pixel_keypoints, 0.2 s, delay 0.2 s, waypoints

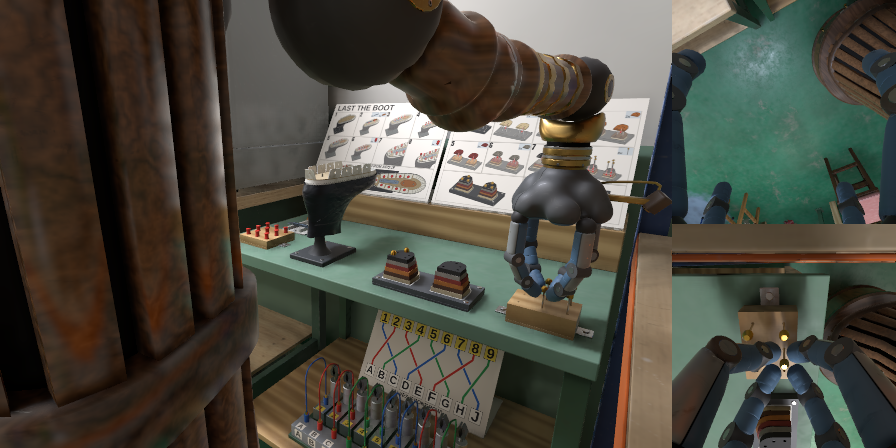R 321 93 601, 0 96 27, -99 4 -13, 17, tips 0 -18 179, 18 0 179, 0 19 178, -18 0 179. L -452 -175 795, 0 96 27, 95 8 -29, 195, tips 0 110 179, 110 0 179, 0 -110 179, -110 0 179. Base. Camera 321, 0 -96 -27

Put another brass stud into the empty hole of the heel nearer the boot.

R718476500716589499699591501t500505500i496500500m500496500r505500500 L267275501321371500237368500t500500500i500500500m500500500 B500500500
